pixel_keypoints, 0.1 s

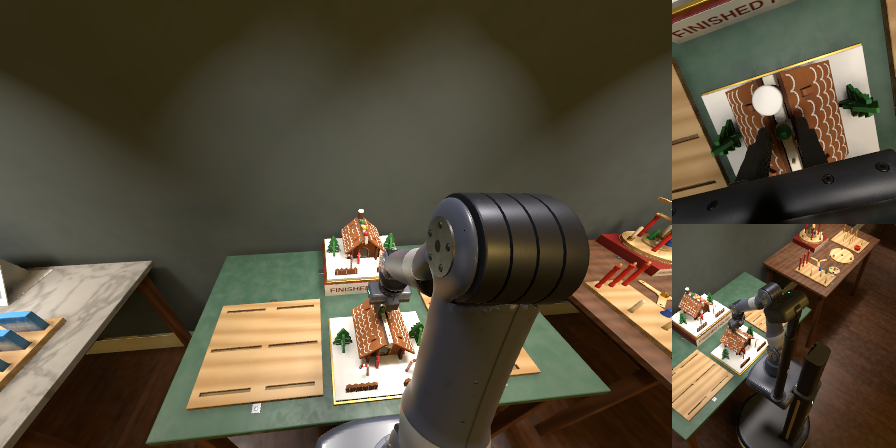R 145 258 688, -1 72 69, 100 -5 7, 30. Base. Camera 782, 0 -81 -59

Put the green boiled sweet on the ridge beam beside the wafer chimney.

R555585478538618480557616481 B500500500
